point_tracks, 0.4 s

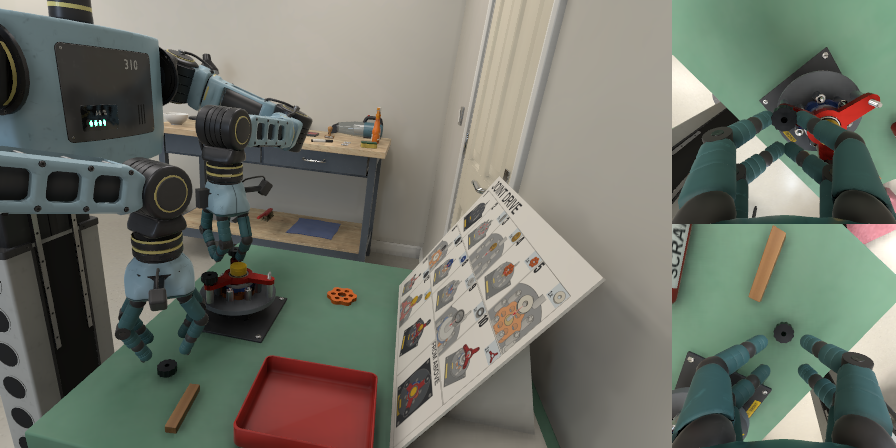R -239 163 542, -9 94 34, -92 6 -38, 33, tips 19 -25 131, 19 25 131, -19 24 131, -19 -24 131. L -200 51 698, -9 93 34, 66 32 -68, 20, tips 19 18 131, 19 -18 131, -19 -6 127, -19 7 127. Base. Camera 403, 9 -94 -34
0: (158.5, 262.1, 0.501)
1: (184.9, 335.9, 0.552)
2: (143.7, 342.4, 0.532)
3: (0.019, -0.025, 0.131)
4: (0.019, 0.025, 0.131)
5: (-0.019, 0.024, 0.131)
6: (-0.019, -0.024, 0.131)
10: (224.0, 187.0, 0.657)
11: (229.7, 255.3, 0.684)
12: (219.5, 247.2, 0.712)
13: (0.019, 0.018, 0.131)
14: (0.019, -0.018, 0.131)
15: (-0.019, -0.006, 0.127)
16: (-0.019, 0.007, 0.127)
base: (0.000, 0.000, 0.000)

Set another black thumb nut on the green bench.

0: (158.8, 262.0, 0.501)
1: (185.1, 335.9, 0.553)
2: (143.9, 342.3, 0.532)
6: (-0.019, -0.023, 0.131)
10: (224.6, 184.8, 0.654)
11: (230.0, 251.8, 0.687)
12: (221.2, 247.5, 0.701)
13: (0.018, 0.010, 0.128)
14: (0.019, -0.004, 0.126)
15: (-0.019, -0.004, 0.127)
16: (-0.019, 0.005, 0.127)
